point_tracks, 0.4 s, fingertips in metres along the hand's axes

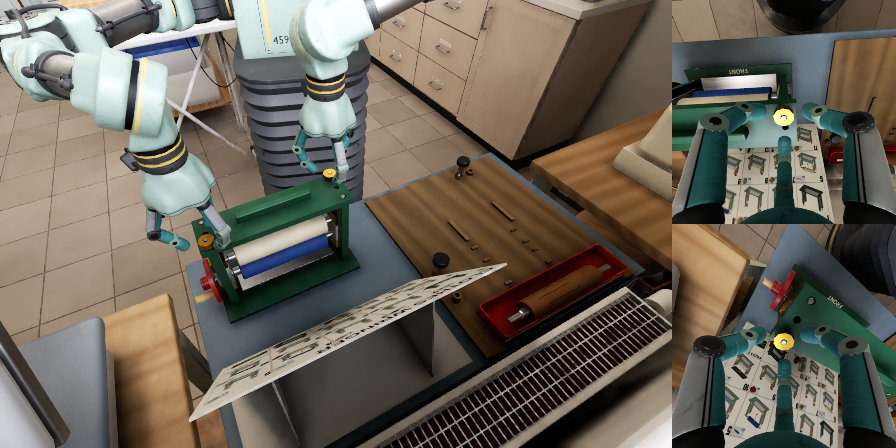R -211 17 542, 3 65 76, 87 -39 31, 45, tips 0 -31 146, 26 15 146, -26 16 146. L -12 -108 645, 2 66 75, 60 -61 52, 46, tips 0 31 146, 26 -16 146, -28 -15 146. Base. Camera 1369, -2 -66 -75
0: (173.1, 176.9, 0.451)
1: (181.8, 242.3, 0.532)
2: (222.2, 225.8, 0.552)
3 thumb: (0.000, -0.031, 0.146)
4 index: (0.026, 0.015, 0.146)
5 middle: (-0.026, 0.016, 0.146)
10: (325.9, 108.4, 0.554)
11: (339.0, 157.2, 0.662)
12: (317.7, 175.6, 0.627)
13 thumb: (0.000, 0.031, 0.146)
14 index: (0.026, -0.016, 0.146)
15 middle: (-0.028, -0.015, 0.146)
base: (0.000, 0.000, 0.000)

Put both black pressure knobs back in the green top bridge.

0: (232.3, 175.8, 0.439)
1: (233.6, 248.7, 0.512)
2: (268.6, 220.7, 0.547)
3 thumb: (0.000, -0.034, 0.147)
4 index: (0.029, 0.017, 0.146)
5 middle: (-0.029, 0.016, 0.146)
10: (349.9, 96.0, 0.549)
11: (347.2, 144.4, 0.663)
12: (351.4, 168.2, 0.616)
13 thumb: (0.000, 0.033, 0.146)
14 index: (0.028, -0.017, 0.146)
15 middle: (-0.030, -0.017, 0.147)
